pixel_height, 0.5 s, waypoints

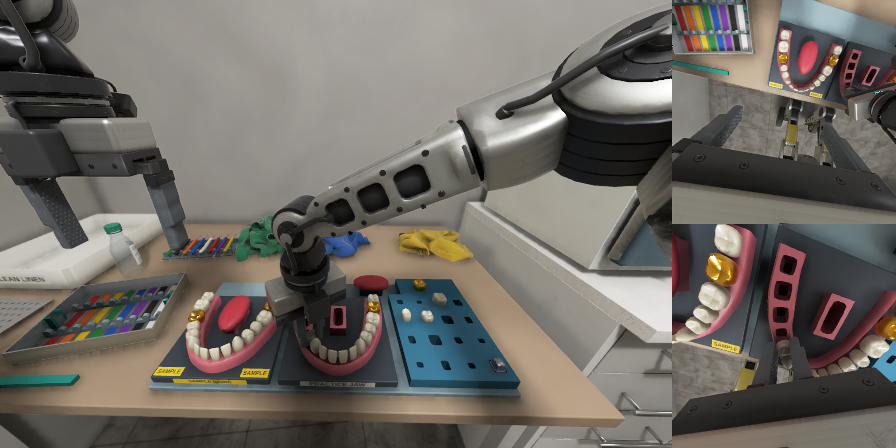R -44 333 261, 0 100 0, 87 0 50, 18. L -241 122 223, 0 100 0, 100 0 -1, 110. Base. Camera 395, 0 43 90, 100 0 0

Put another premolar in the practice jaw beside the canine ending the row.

R309335061500499500510 L124235273500500500500 B500500500
